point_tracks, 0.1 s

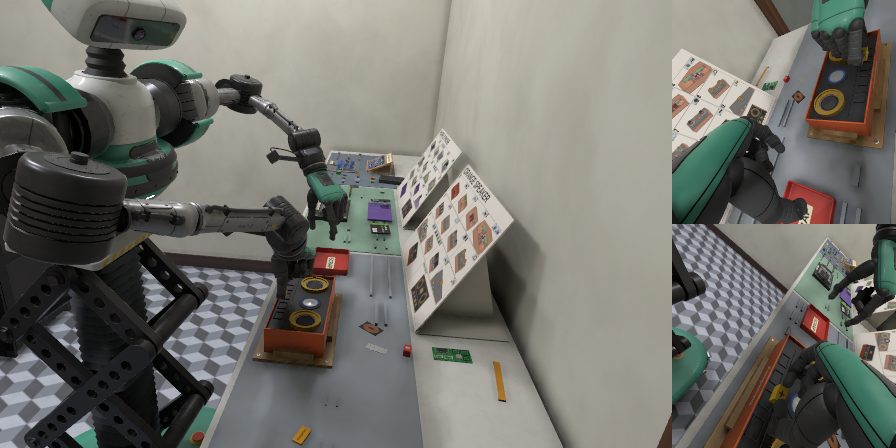R -101 134 891, -6 93 37, 6 -36 93, 7, tips 18 30 107, 18 61 108, 6 45 63, -10 42 56, -22 41 51. L -33 13 1085, -5 93 37, -63 -32 71, 41, tips 15 -9 125, 15 -85 126, 6 -43 74, -10 -40 66, -21 -39 60. Base. Camera 1347, 5 -93 -37
0: (284.8, 235.3, 0.847)
1: (282.7, 294.7, 0.878)
2: (285.0, 287.7, 0.904)
3: (0.018, 0.030, 0.107)
4: (0.018, 0.061, 0.108)
5: (0.006, 0.045, 0.063)
6: (-0.010, 0.042, 0.056)
7: (-0.022, 0.041, 0.051)
10: (323.7, 180.5, 1.041)
11: (313.8, 224.6, 1.107)
12: (329.4, 232.8, 1.064)
13: (0.015, -0.009, 0.125)
14: (0.015, -0.085, 0.126)
15: (0.006, -0.043, 0.074)
16: (-0.010, -0.040, 0.066)
17: (-0.021, -0.039, 0.060)
base: (0.000, 0.000, 0.000)

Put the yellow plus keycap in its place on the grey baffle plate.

0: (284.7, 242.4, 0.852)
1: (283.0, 300.2, 0.888)
2: (284.7, 294.9, 0.906)
3: (0.018, 0.034, 0.105)
4: (0.019, 0.057, 0.106)
7: (-0.021, 0.040, 0.052)
10: (323.7, 180.5, 1.041)
11: (313.9, 224.6, 1.107)
12: (329.3, 232.8, 1.064)
14: (0.015, -0.086, 0.126)
17: (-0.021, -0.039, 0.059)
